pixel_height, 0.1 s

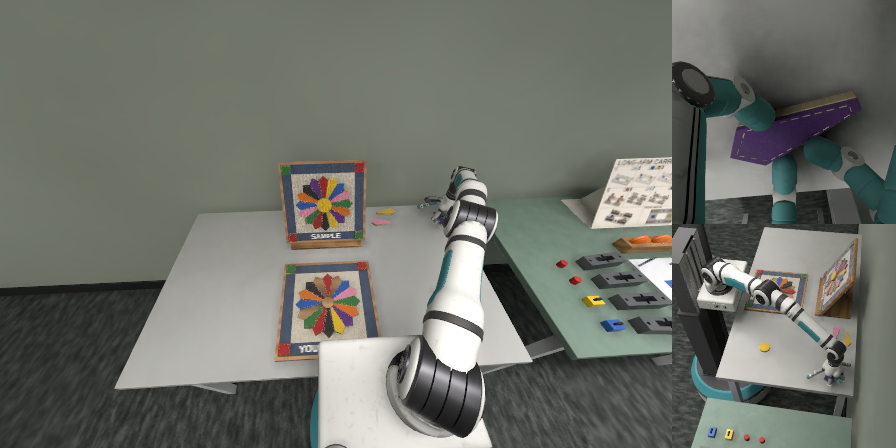R 498 790 715, 0 100 -1, 86 0 51, 30, tips 0 -23 133, 111 -36 131, 13 18 132, -13 19 133, -111 -36 130. Base. Camera 798, 0 75 66, 100 0 0

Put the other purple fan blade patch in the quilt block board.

R440218012500500500485t500503499i495501504m500499500r501498499l504501503 B500500500
